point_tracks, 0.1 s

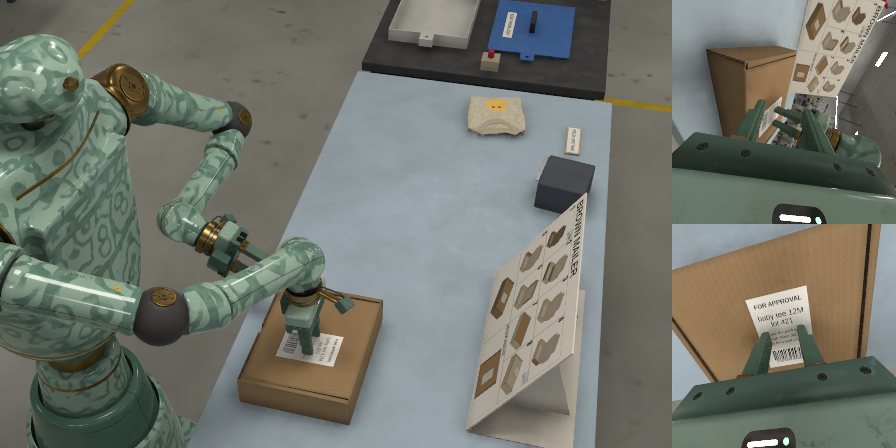R -48 221 1691, 7 76 65, -26 64 -72, 36. L -134 99 1762, 87 50 -3, 33 -61 -72, 50. Base. Camera 1366, -1 -75 -66
0: (304.0, 294.7, 1.613)
1: (314.2, 328.0, 1.711)
2: (305.8, 349.8, 1.670)
10: (216.1, 242.4, 1.765)
11: (272.9, 262.4, 1.737)
12: (263.2, 282.4, 1.787)
base: (0.000, 0.000, 0.000)

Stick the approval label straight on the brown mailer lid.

0: (304.2, 296.9, 1.616)
1: (314.3, 330.0, 1.714)
2: (306.0, 351.8, 1.673)
10: (216.0, 242.4, 1.765)
11: (272.8, 262.5, 1.737)
12: (263.1, 282.5, 1.787)
